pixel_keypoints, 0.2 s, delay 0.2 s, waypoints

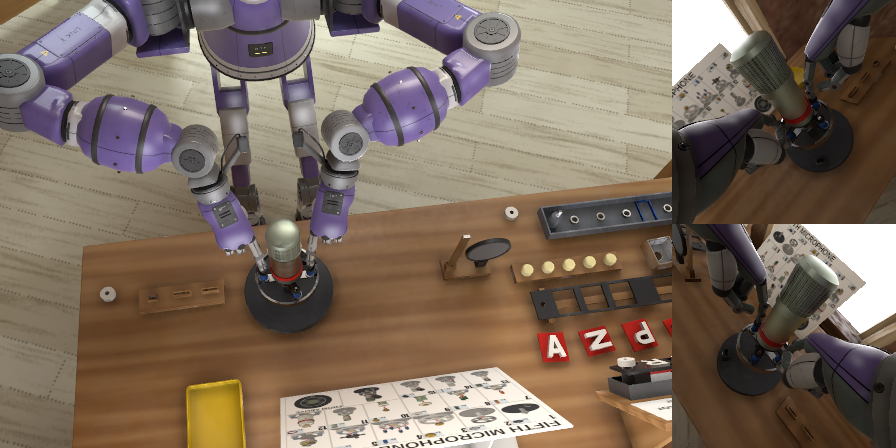R -178 35 1119, -7 38 92, 48 82 -30, 0, tips 33 78 95, 29 110 121, 5 40 64, -10 38 59. L -21 18 1132, 0 37 93, 20 -91 37, 0, tips 33 -78 94, 29 -110 121, 5 -41 64, -10 -37 59. Base. Camera 1147, 3 -46 -89

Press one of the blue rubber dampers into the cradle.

R399485491401516492406530492t500500500m500500500r500499501 L487471491489501492487517492t500500501i500500500m500500500r500500500 B501500500
